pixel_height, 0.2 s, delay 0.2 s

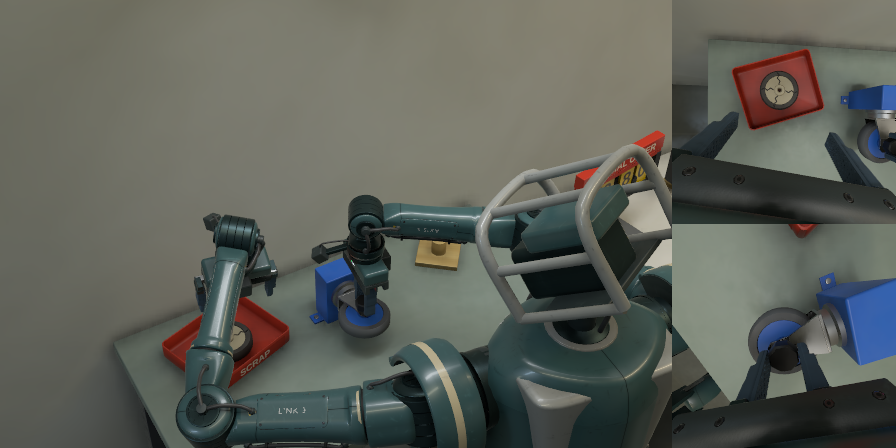R 38 1318 1341, 0 100 0, -36 0 93, 34. L -193 1224 1262, -10 94 31, 95 0 32, 110. Base. Camera 1428, -1 64 77, 100 1 0

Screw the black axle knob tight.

R364301111500501500511 L235295204 B500500500
